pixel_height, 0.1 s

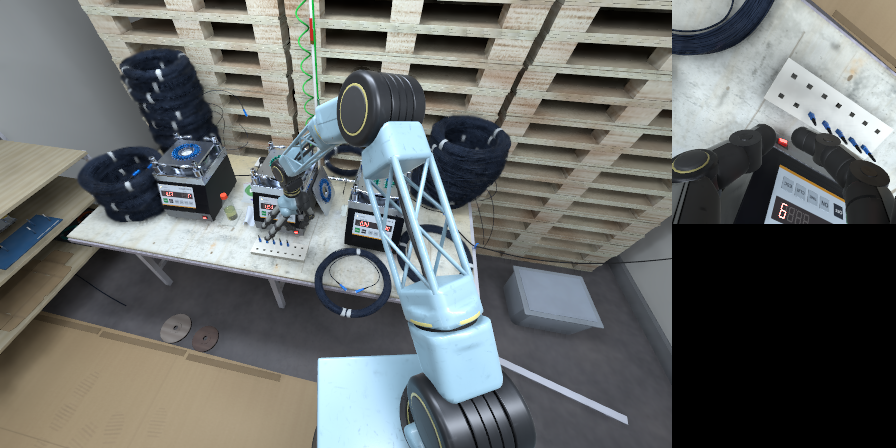R -152 820 689, 0 100 -2, -95 -1 -33, 13, tips 0 -20 176, 30 122 160, 0 17 179, -30 124 157. Base. Head -2 50. Camera 989, 0 76 65, 100 0 0

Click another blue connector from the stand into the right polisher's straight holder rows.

R289231126502500500501t500500500i500504496m500500500r500500499 B500500500
